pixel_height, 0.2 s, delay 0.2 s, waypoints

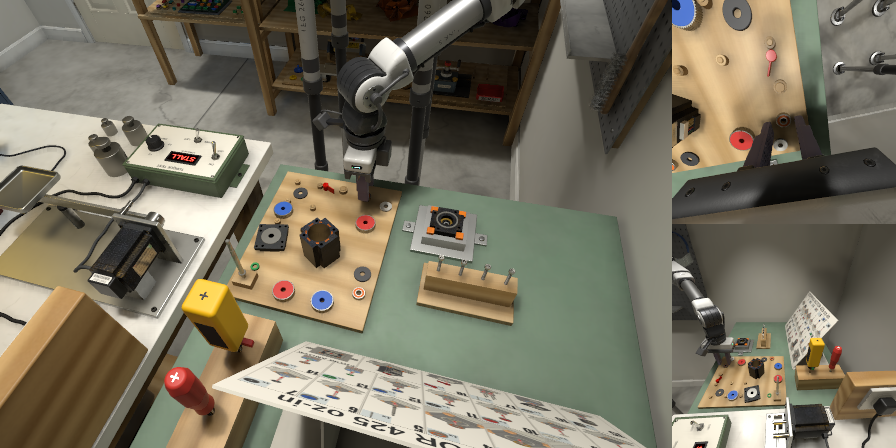R 21 569 545, 1 100 1, 28 -1 96, 31. Base. Camera 612, -5 78 62, 100 7 0

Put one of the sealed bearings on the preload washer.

R365191029500500499500 B500500500
